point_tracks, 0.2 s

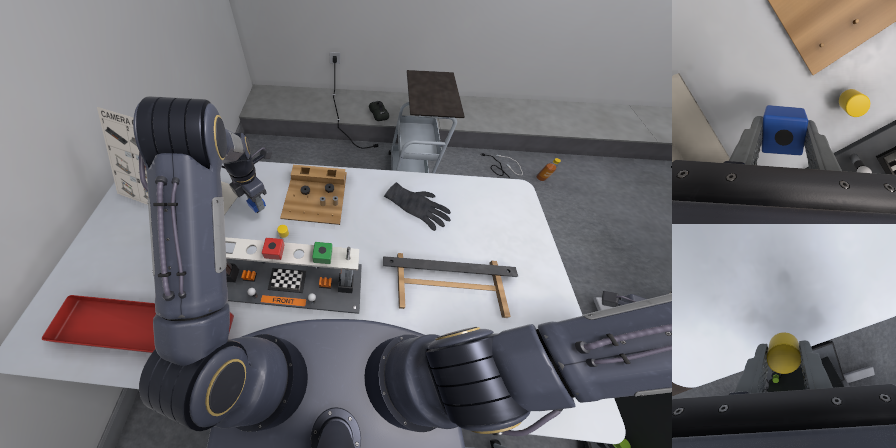R 649 265 661, 1 53 85, 38 -79 48, 32. L -253 -69 849, 0 52 85, 70 61 -38, 41. Base. Head 0 58. Camera 787, 0 -53 -85
0: (646.5, 320.2, 0.559)
1: (599.9, 341.4, 0.648)
2: (597.9, 320.7, 0.673)
10: (243.7, 175.5, 0.747)
11: (260.6, 206.7, 0.838)
12: (249.3, 195.5, 0.861)
base: (0.000, 0.000, 0.000)
head: (0.002, 1.011)

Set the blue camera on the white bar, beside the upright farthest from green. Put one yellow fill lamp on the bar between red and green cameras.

0: (650.6, 318.9, 0.552)
1: (602.6, 338.1, 0.645)
2: (601.0, 321.9, 0.664)
10: (236.5, 174.5, 0.695)
11: (254.7, 206.3, 0.789)
12: (243.9, 198.0, 0.805)
base: (0.000, 0.000, 0.001)
head: (0.002, 1.009)
